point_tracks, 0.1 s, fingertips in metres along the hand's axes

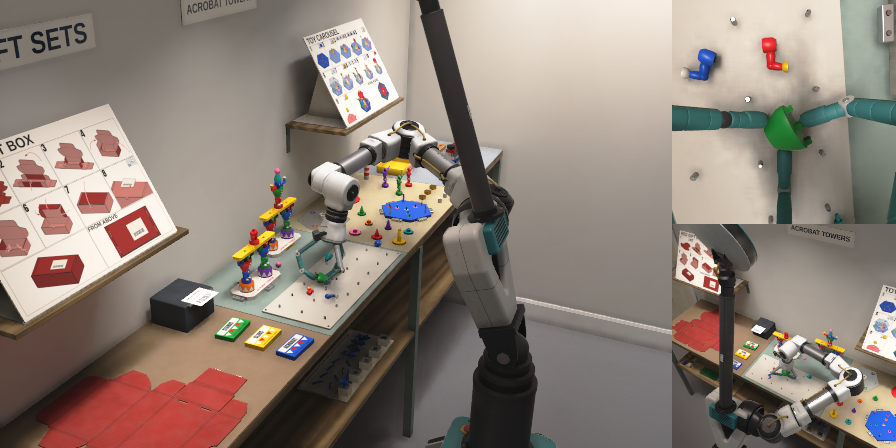R -44 178 2120, -21 94 28, -45 -35 82, 34, tips 0 -23 167, 20 12 167, -21 12 166. Camera 1002, 0 -91 -40
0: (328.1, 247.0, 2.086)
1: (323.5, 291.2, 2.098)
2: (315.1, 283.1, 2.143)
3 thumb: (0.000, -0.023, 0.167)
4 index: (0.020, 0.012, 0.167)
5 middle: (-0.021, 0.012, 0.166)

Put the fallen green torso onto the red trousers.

0: (327.8, 243.4, 2.081)
1: (321.6, 286.5, 2.099)
2: (315.6, 280.5, 2.132)
3 thumb: (0.000, -0.020, 0.165)
4 index: (0.016, 0.009, 0.165)
5 middle: (-0.018, 0.010, 0.165)
